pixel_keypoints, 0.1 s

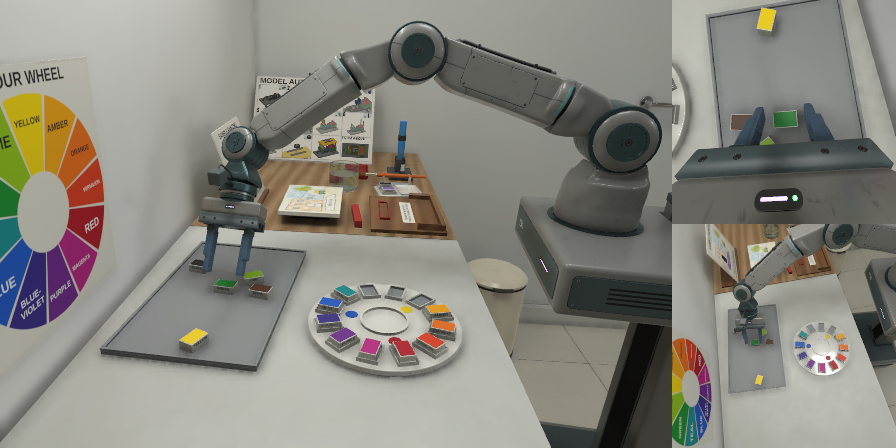R -201 78 872, -14 98 -17, -98 -12 16, 51. Base. Camera 463, 4 -93 -37

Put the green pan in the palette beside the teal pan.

R401477508 B500500500
